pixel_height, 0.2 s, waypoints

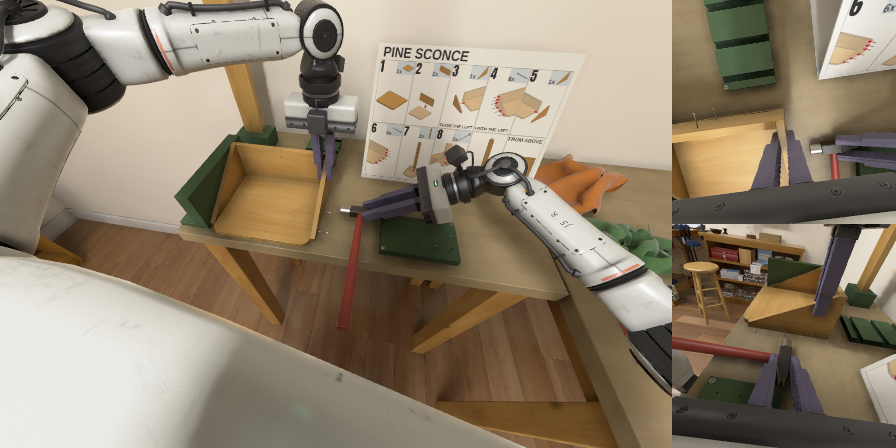R 75 392 346, -85 51 12, 14 0 99, 21. L -25 342 417, 1 100 1, 98 -1 -18, 10. Base. Head 20 52. Camera 415, 0 79 62, 100 0 0

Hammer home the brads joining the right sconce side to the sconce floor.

R365209024499500500479 L323173070500500500490 B500500500 E499500
